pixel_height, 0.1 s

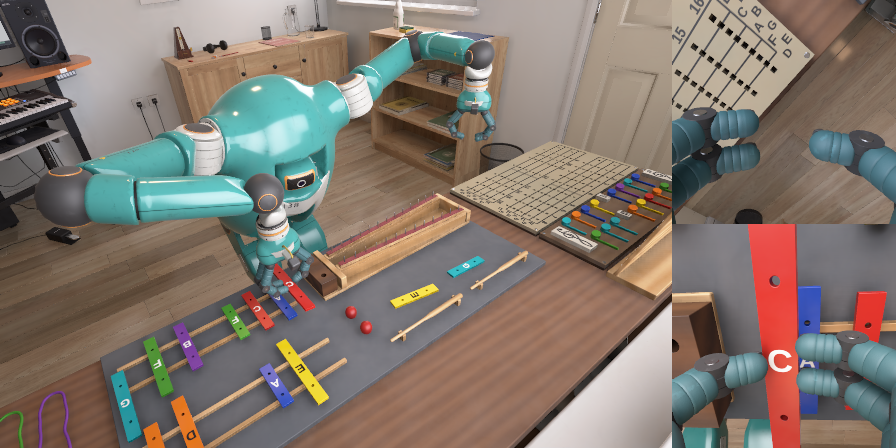R -142 581 621, 5 100 4, -82 6 -57, 16, tips 0 -18 130, 12 15 131, -12 15 131. L 357 489 1102, 0 100 0, -95 0 31, 28, tips 0 23 129, 12 -22 130, -12 -22 130. Base. Camera 662, -4 57 82, 100 7 0

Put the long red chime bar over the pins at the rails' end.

R317273088500500500485t500507496i500495497m500495497 L468139173500500500500t500499500i500500500m500500500 B500500500
